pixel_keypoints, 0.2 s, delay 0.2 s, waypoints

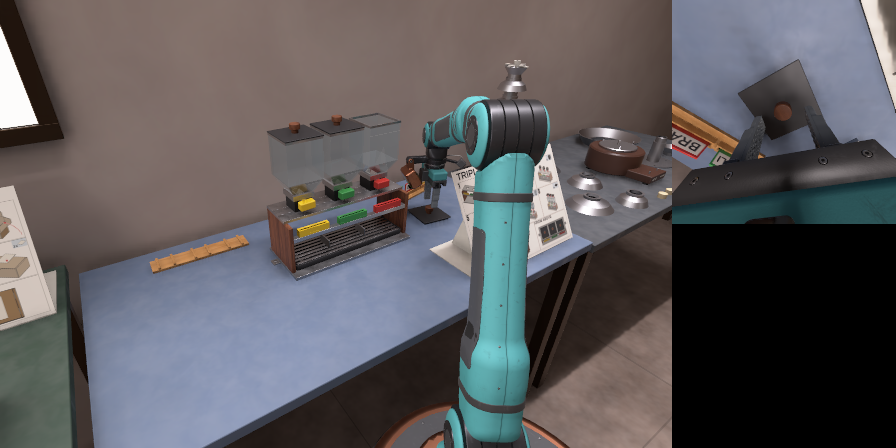R 321 -82 1340, 2 87 50, 15 49 -86, 56. Base. Camera 668, -1 -86 -50

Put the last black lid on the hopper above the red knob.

R596421508 B500500500
